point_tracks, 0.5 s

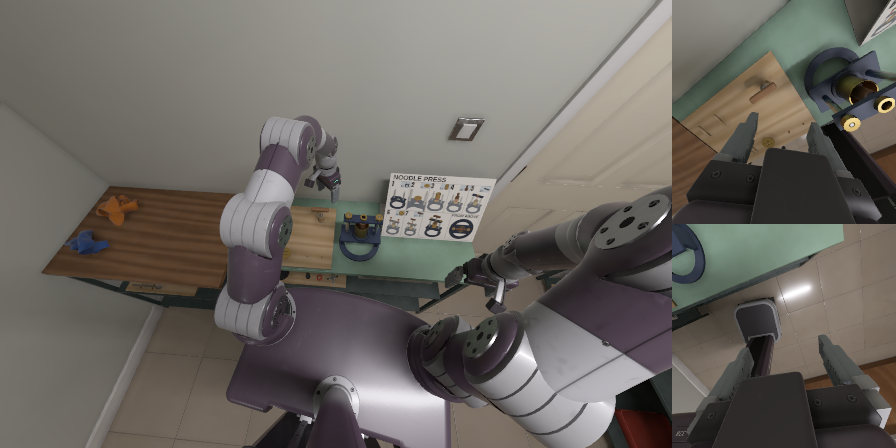R 358 169 605, 0 52 85, 97 20 -12, 94. L -31 -119 863, 1 53 85, 66 64 -40, 71. Camera 936, 0 -52 -85
0: (494.3, 270.3, 0.503)
1: (445.6, 280.7, 0.612)
2: (489.7, 290.4, 0.598)
10: (325.6, 169.4, 0.761)
11: (334.7, 199.2, 0.845)
12: (319.5, 185.5, 0.881)

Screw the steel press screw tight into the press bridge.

0: (494.2, 270.3, 0.503)
1: (445.5, 280.7, 0.612)
2: (489.6, 290.3, 0.598)
10: (317.8, 172.1, 0.814)
11: (332.0, 198.4, 0.902)
12: (308.0, 188.2, 0.930)
